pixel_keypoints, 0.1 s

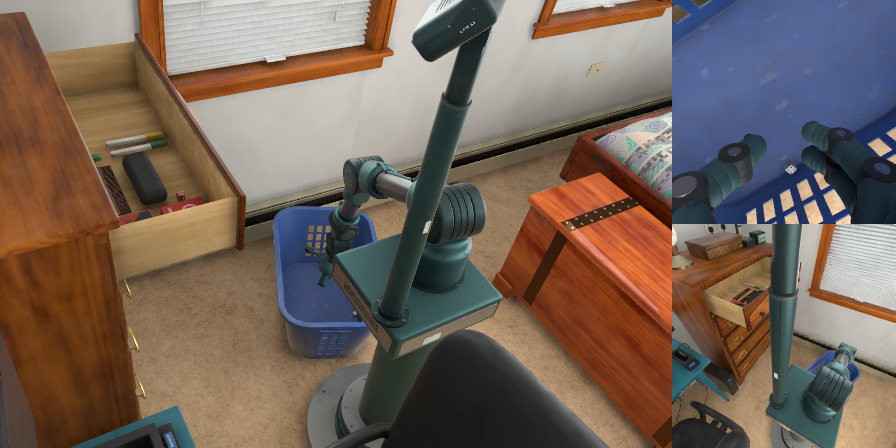R -38 203 2323, -19 59 78, 40 -68 61, 26, tips 0 -23 144, 35 102 130, 12 21 146, -12 21 147, -35 102 130. Camera 1914, 13 -72 -68

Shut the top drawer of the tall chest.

R497541486487576485493559489t500500500i500500500m500501500r500500499l500500500
